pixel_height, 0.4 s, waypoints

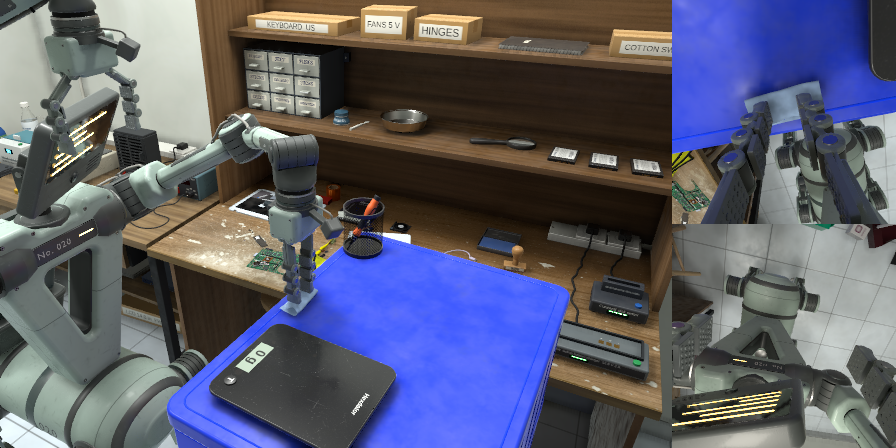R -372 279 794, 0 100 0, -46 0 -89, 116. L -64 524 738, 0 100 0, -51 0 -86, 26. Camera 838, 0 48 88, 100 0 0

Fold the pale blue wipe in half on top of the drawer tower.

R102140559 L298293298500500500500
